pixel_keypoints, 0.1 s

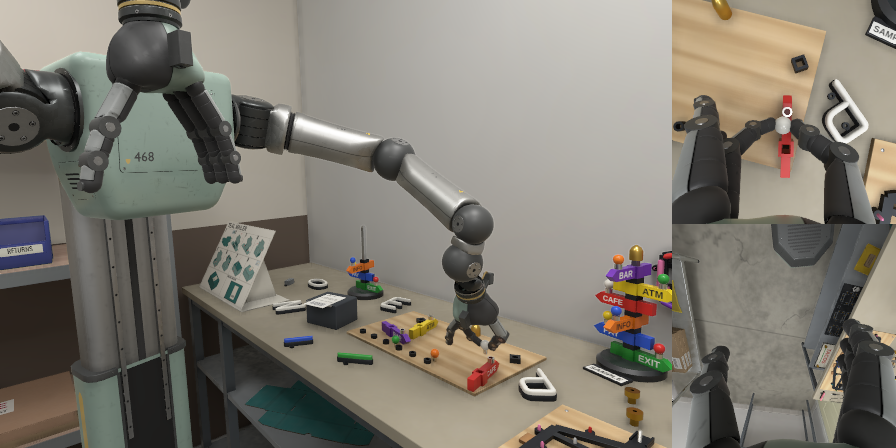R -182 -55 466, 4 99 13, 63 -13 77, 126, tips 0 -75 145, 23 74 147, 0 74 147, -23 74 147. L 328 260 967, 36 80 48, 71 10 -69, 13, tips 0 15 144, 23 -84 143, 0 -15 146, -23 -78 145. Base. Camera 485, -4 -99 -13

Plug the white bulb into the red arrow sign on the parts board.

R319246504258425504386417503 L638619497653678503644674493t500469482i500495497m500546466r500500499 B500500500
